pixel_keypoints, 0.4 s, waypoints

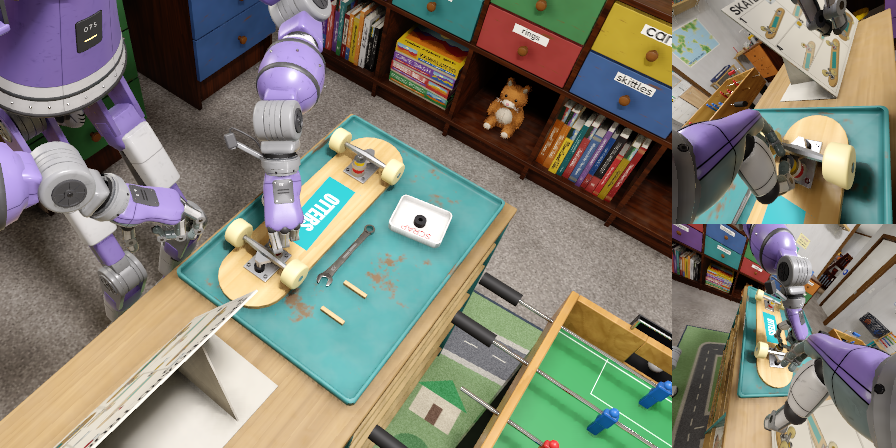R -273 20 951, -10 60 79, 91 -27 32, 74, tips 14 2 124, 24 91 126, 7 92 125, -10 40 66. L -109 29 1100, -8 60 80, -17 -80 58, 2, tips 18 -34 106, 18 -58 108, 6 -44 68, -10 -41 60. Base. Camera 967, 9 -60 -79

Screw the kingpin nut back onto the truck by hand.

R315443499294531499357505500t500500500i500500500m500500500r500500500 L440463500442520498436529502t501492497i501507497m500500496r500499498 B500500500
